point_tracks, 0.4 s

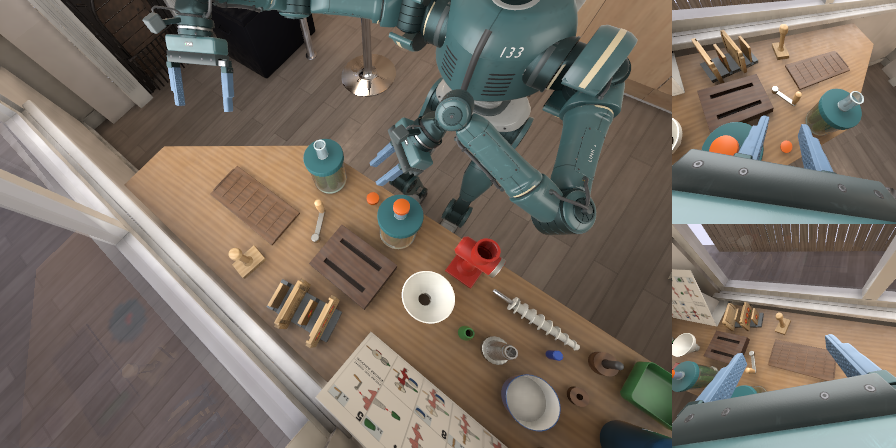R -284 -260 655, -8 89 45, -96 -19 22, 110. L 101 -122 712, -57 43 70, -23 -90 36, 42. Base. Camera 885, -14 -34 -93
0: (195.4, 36.3, 0.602)
1: (229.3, 104.8, 0.641)
2: (177.0, 98.4, 0.670)
10: (417.6, 138.8, 0.628)
11: (374.6, 159.6, 0.723)
12: (382.1, 182.1, 0.701)
base: (0.000, 0.000, 0.000)

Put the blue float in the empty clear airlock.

0: (195.5, 36.2, 0.601)
1: (229.3, 104.8, 0.641)
2: (177.0, 98.3, 0.669)
10: (457.0, 161.1, 0.600)
11: (407.6, 185.2, 0.691)
12: (419.7, 207.2, 0.670)
